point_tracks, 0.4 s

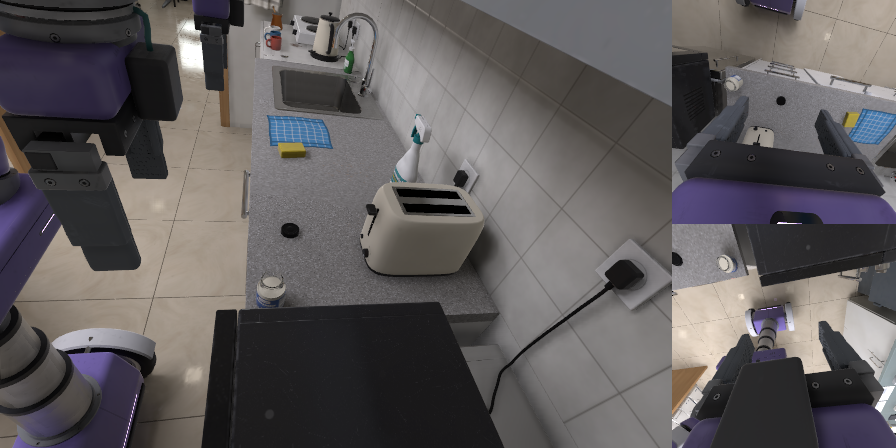R -158 -16 260, -15 72 67, 17 69 -70, 94. L -209 -269 588, -18 73 66, -18 -69 70, 94. Camera 644, 18 -73 -66
0: (74.9, 30.3, 0.179)
1: (148.1, 161.1, 0.300)
2: (109.7, 258.3, 0.220)
10: (211.6, -11.6, 0.508)
11: (218.3, 58.8, 0.628)
12: (213.5, 82.6, 0.548)

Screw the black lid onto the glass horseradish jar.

0: (154.9, 102.4, 0.224)
1: (207.1, 183.2, 0.350)
2: (210.3, 271.7, 0.277)
10: (235.3, 23.3, 0.547)
11: (232.6, 83.3, 0.663)
12: (240.7, 108.9, 0.590)
